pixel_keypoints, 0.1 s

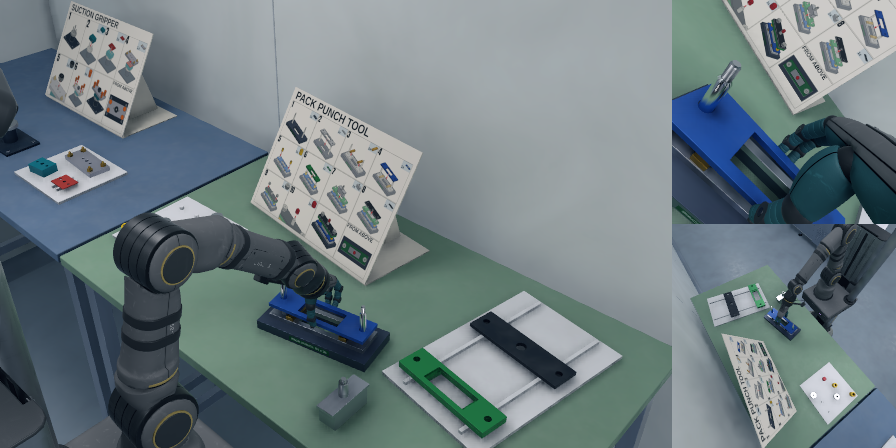R -26 168 1461, 1 83 56, 51 -48 71, 53, tips 13 7 104, 20 72 106, 5 72 105. Base. Camera 1013, -1 -83 -56

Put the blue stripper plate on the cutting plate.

R484559503477647506493621499t501522497i499490499m500488498 B500500500
